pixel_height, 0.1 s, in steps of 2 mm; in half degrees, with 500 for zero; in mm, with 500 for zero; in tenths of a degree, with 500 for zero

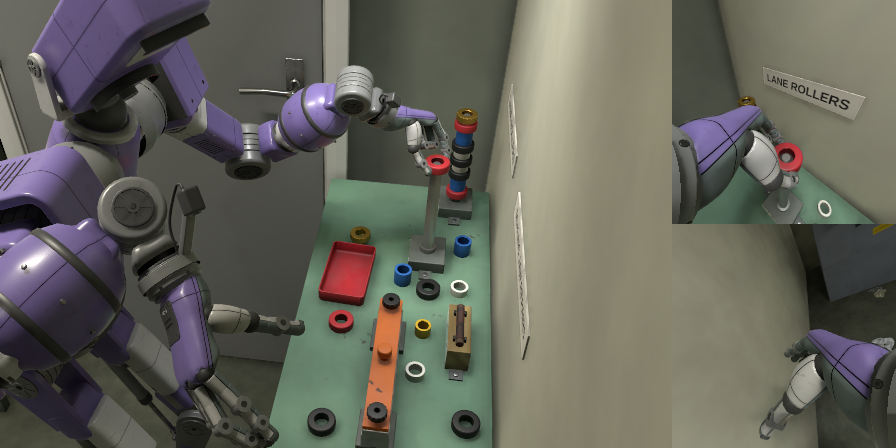R -55 594 460, 85 52 -5, -21 25 -95, 96, tips 15 -12 123, 21 106 124, 4 106 125, -13 107 122. L 194 821 1150, 42 83 -38, -67 0 -74, 27, tips 15 -18 124, 15 -76 125, 7 -44 63, -10 -42 56. Base. Camera 1852, 0 65 76, 100 0 0

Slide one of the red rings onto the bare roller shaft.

R279378629 L434172503500500500485t501489498i501512498m500500500r500500500 B500500500
